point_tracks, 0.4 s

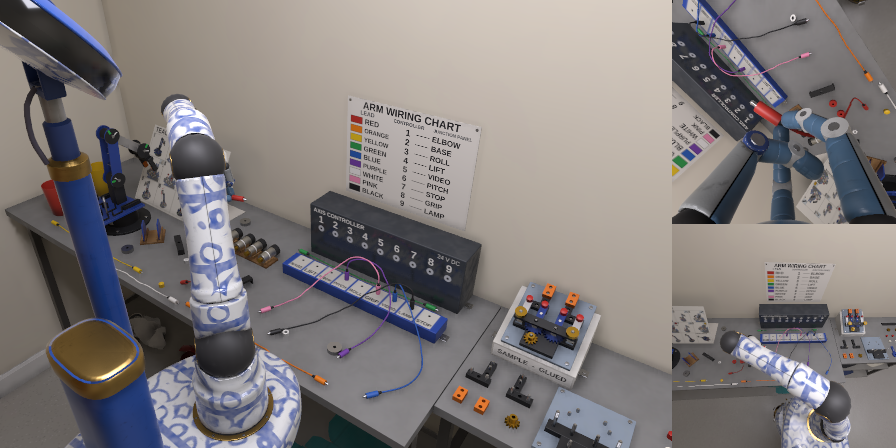R -269 -72 1349, 34 73 60, -89 5 45, 14, tips 0 28 102, 8 1 143, -8 1 144. Base. Camera 1841, 1 -85 -53
0: (205.6, 156.4, 1.278)
1: (234.1, 193.8, 1.342)
2: (223.3, 194.8, 1.357)
3: (0.000, 0.028, 0.102)
4: (0.008, 0.001, 0.143)
5: (-0.008, 0.001, 0.144)
base: (0.000, 0.000, 0.000)

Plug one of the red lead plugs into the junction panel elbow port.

0: (194.2, 142.6, 1.265)
1: (223.5, 176.5, 1.344)
2: (217.0, 177.6, 1.352)
4: (-0.004, 0.000, 0.137)
5: (0.004, 0.000, 0.137)
